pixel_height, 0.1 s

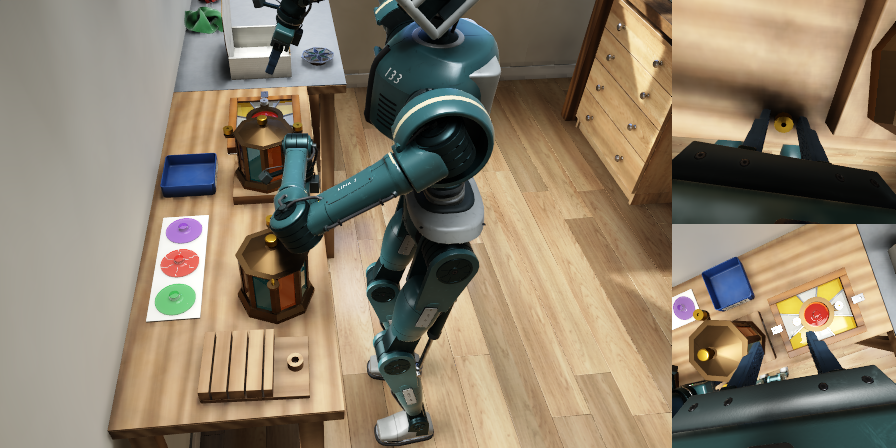R -166 763 1429, -39 92 2, 5 0 100, 60. L -81 1018 1123, 2 100 2, 2 -3 100, 38. Base. Camera 1033, 0 69 73, 100 0 0

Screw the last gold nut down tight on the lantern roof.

R271062269 L302211016500500500493 B500500500
